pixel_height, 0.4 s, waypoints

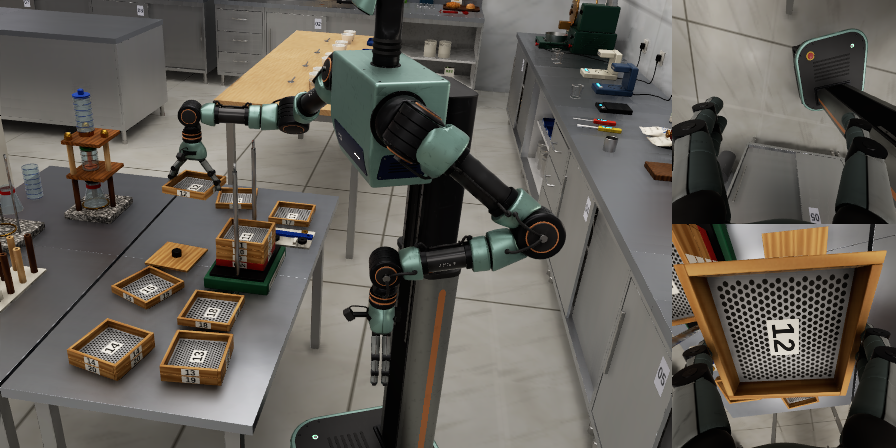R -416 843 1905, 0 100 0, -95 0 30, 126, tips 0 -83 141, 12 82 142, -12 82 141. L 135 922 1161, 0 100 0, -1 0 100, 126, tips 0 75 145, 12 -74 147, -12 -74 147. Base. Camera 1085, 2 45 89, 100 -4 0

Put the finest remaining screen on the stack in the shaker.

R194182244500500500500t500532510i500477508m500472509 L377357162500500500500 B474574500
